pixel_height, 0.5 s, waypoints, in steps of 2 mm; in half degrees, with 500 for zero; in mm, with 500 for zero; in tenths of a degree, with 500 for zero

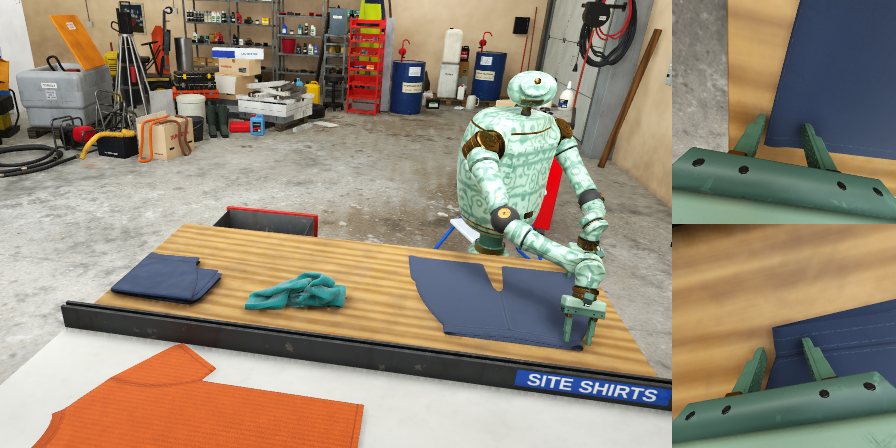R 735 861 1178, -11 93 -36, -98 -5 17, 50. L 910 864 1564, -4 100 1, -98 -4 21, 50. Base. Camera 1697, 1 40 92, 100 -3 0

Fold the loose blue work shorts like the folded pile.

R575339416500501500485 L575276415500501500485 B500500500
